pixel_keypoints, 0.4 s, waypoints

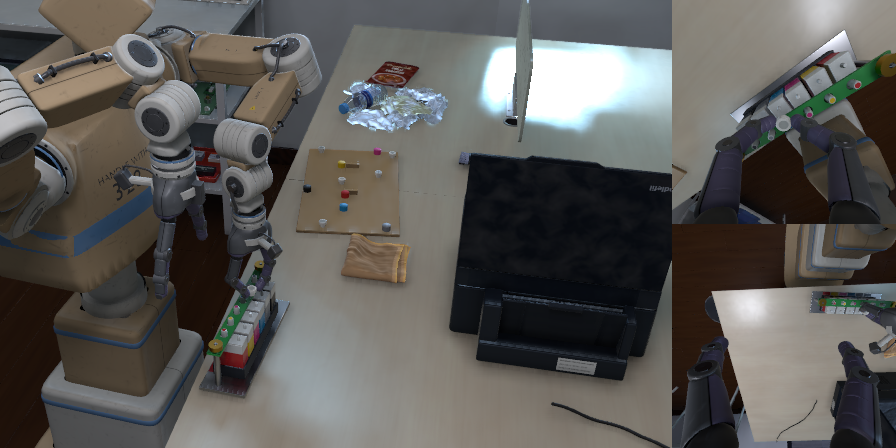R -224 50 1213, -2 84 55, 25 -53 81, 126, tips 0 -74 146, 0 74 147. L -158 120 1567, -2 84 55, -73 36 -58, 14, tips 0 15 146, 0 -16 147. Base. Camera 1094, 2 -84 -55

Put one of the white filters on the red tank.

R340445500326595500366511500t500500500i500500500 L414515499412598502420591496t500497499i500504499 B505416499
